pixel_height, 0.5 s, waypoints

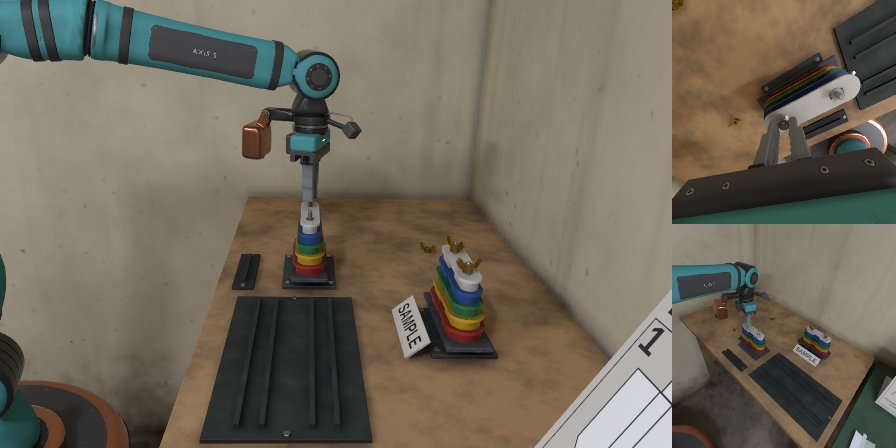R -40 316 1079, 0 100 0, -24 0 -97, 15. Camera 465, 1 33 94, 100 -3 0

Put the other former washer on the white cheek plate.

R309200135500499500492
